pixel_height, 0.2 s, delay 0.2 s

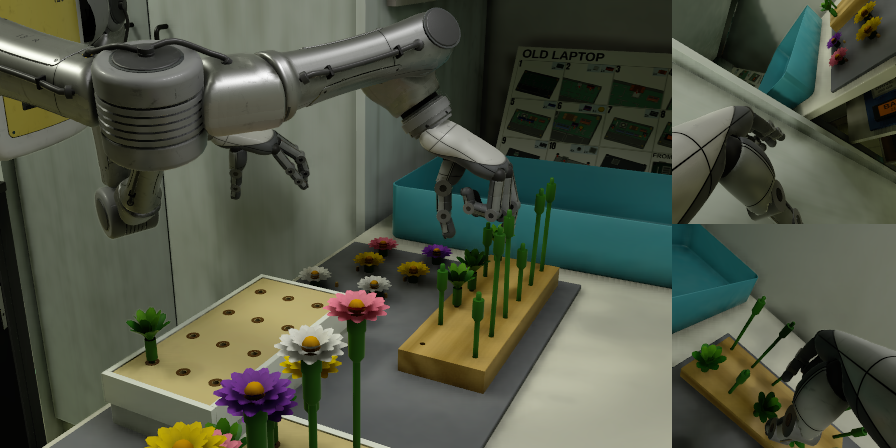R 177 337 910, 0 100 0, 93 0 -37, 33, tips 13 17 134, 16 84 136, 7 47 80, -11 44 71. L -123 387 1270, 18 92 34, -98 21 -4, 104, tips 9 10 133, 25 -112 135, 6 -113 135, -11 -113 131. Base. Camera 459, 0 34 94, 100 1 0

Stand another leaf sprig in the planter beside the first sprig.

R474243102500500500501t500500500i500499500m500500500r500500500 L268187072 B500500500
